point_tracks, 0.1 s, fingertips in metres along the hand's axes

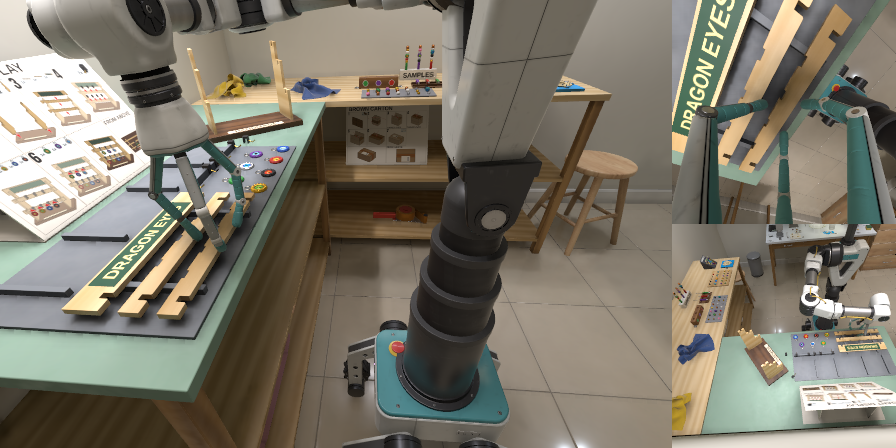R -188 14 491, 14 81 57, 99 -6 -15, 57, tips 0 -35 199, 30 18 200, -30 17 199. Base. Camera 1143, -5 -82 -58
0: (185.7, 162.5, 0.423)
1: (194.5, 233.3, 0.497)
2: (239.6, 230.6, 0.485)
3 thumb: (0.000, -0.035, 0.199)
4 index: (0.030, 0.018, 0.200)
5 middle: (-0.030, 0.017, 0.199)
base: (0.000, 0.000, 0.000)

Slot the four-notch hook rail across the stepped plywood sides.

0: (188.8, 169.5, 0.429)
1: (197.0, 238.5, 0.503)
2: (241.5, 236.0, 0.491)
5 middle: (-0.031, 0.017, 0.199)
